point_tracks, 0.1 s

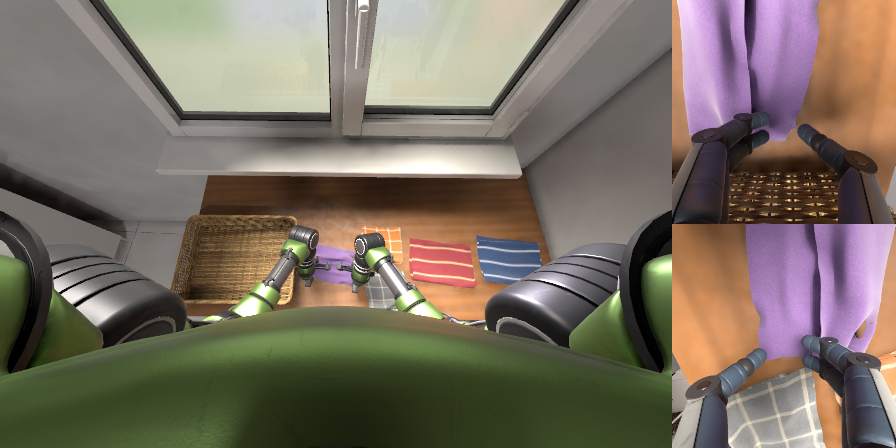R 72 206 975, -10 34 94, 14 -93 35, 38, tips 0 -28 145, 12 27 147, -12 27 146. L -91 187 978, 8 34 94, -14 93 -33, 30, tips 0 24 145, 12 -23 147, -12 -23 147. Base. Head 0 69. Camera 1016, 0 -36 -93
0: (359.7, 271.4, 0.862)
1: (352.8, 283.8, 0.965)
2: (354.5, 268.9, 0.985)
3: (0.000, -0.028, 0.145)
4: (0.012, 0.027, 0.147)
5: (-0.012, 0.027, 0.146)
10: (305.5, 265.5, 0.865)
11: (310.4, 277.7, 0.969)
12: (312.5, 264.9, 0.986)
13: (0.000, 0.024, 0.145)
14: (0.012, -0.023, 0.147)
15: (-0.012, -0.023, 0.147)
base: (0.000, 0.000, 0.000)
head: (-0.001, 1.200)

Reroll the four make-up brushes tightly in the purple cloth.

0: (359.6, 271.1, 0.865)
1: (352.5, 283.7, 0.967)
2: (354.2, 268.8, 0.987)
4: (0.012, 0.026, 0.147)
10: (305.3, 265.6, 0.870)
11: (310.5, 277.6, 0.974)
12: (312.7, 265.0, 0.990)
13: (0.000, 0.024, 0.146)
